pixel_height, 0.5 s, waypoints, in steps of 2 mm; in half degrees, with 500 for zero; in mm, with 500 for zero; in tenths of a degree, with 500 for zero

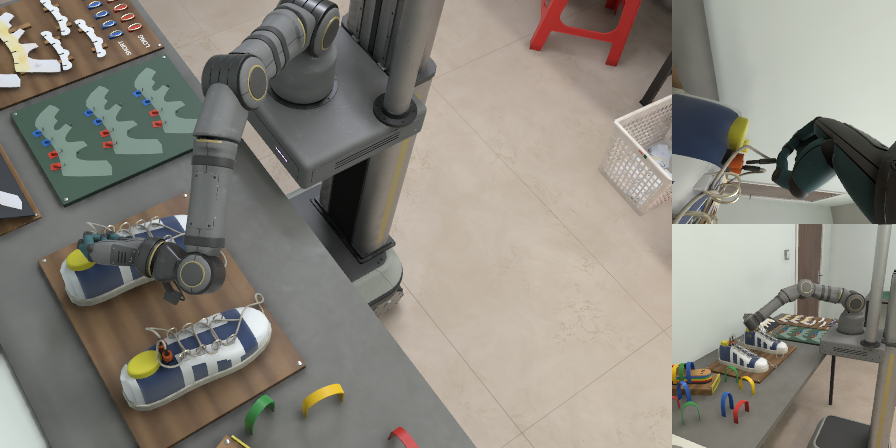R -300 1129 700, -51 42 75, -85 -37 -37, 0, tips 13 35 91, 16 41 91, 5 38 52. Base. Camera 2103, 8 83 55, 100 -9 0

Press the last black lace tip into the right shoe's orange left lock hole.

R096235483530489483500t505522483i505480481m500500500
